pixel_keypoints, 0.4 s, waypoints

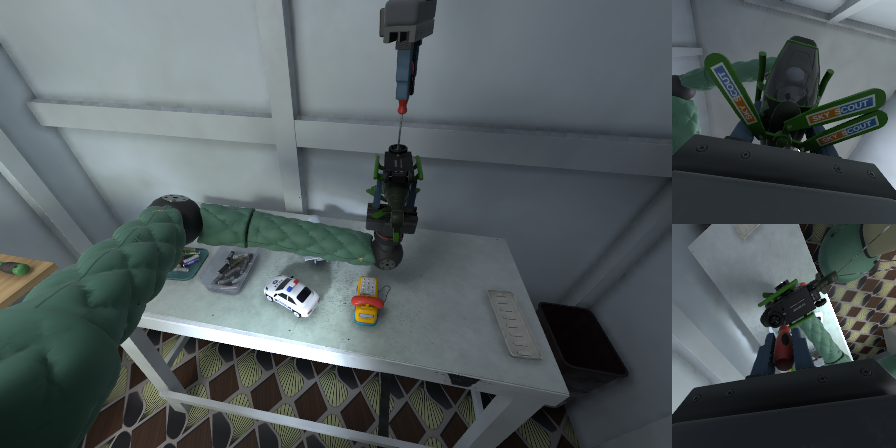R 119 -232 468, 7 78 62, -47 58 -67, 22. L 125 -87 561, -1 -77 -64, -99 -9 12, 57. Base. Head 9 39. Camera 688, 0 -77 -64

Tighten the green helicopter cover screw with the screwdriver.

R574165508563297492571300521 L552501499543434498576437500 B500500500
